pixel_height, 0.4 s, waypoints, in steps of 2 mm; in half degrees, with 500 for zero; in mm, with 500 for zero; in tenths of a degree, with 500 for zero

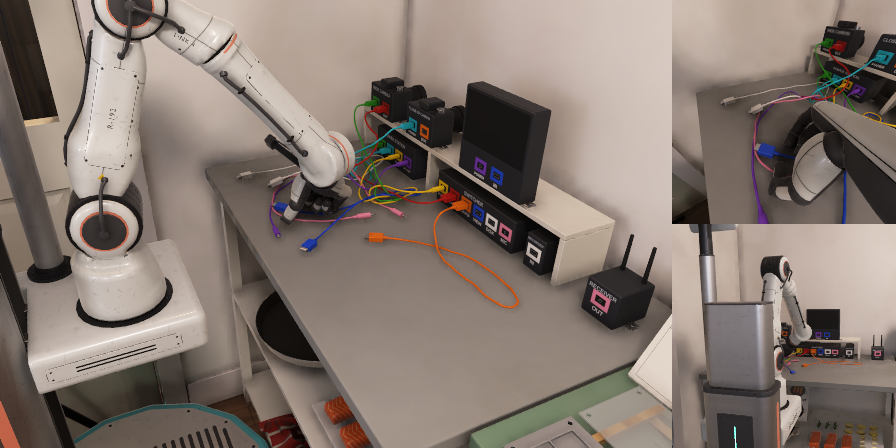R -97 645 1154, -45 87 20, 41 0 91, 17, tips 25 40 155, 24 94 156, 9 62 105, -14 57 94, -30 56 84. Base. Camera 1504, 0 51 86, 100 1 0

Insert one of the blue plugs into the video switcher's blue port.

R286208432501490500501t500500500i500501500m500500500r500500500l500500500 B500499500
